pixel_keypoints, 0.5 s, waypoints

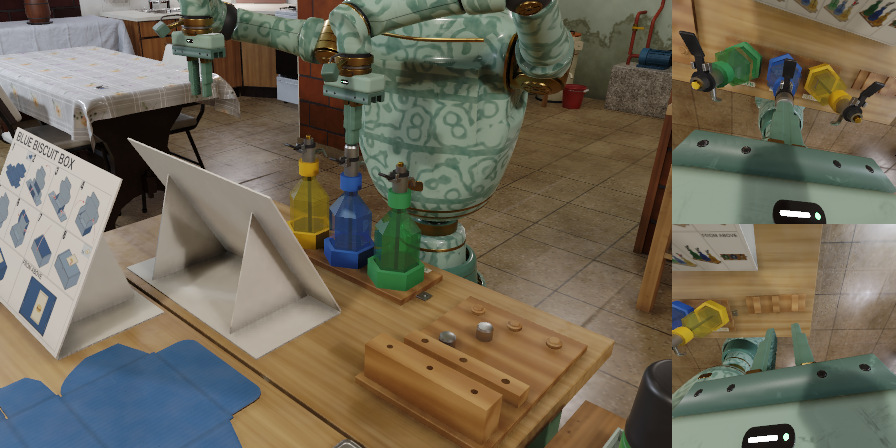R -295 -293 1313, -2 91 41, -85 -23 48, 22. L 31 -164 1132, -1 91 41, -72 -29 63, 0. Base. Camera 590, 1 -91 -42

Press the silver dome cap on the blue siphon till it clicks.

R362214500 L516286506511380506519383506 B500500500
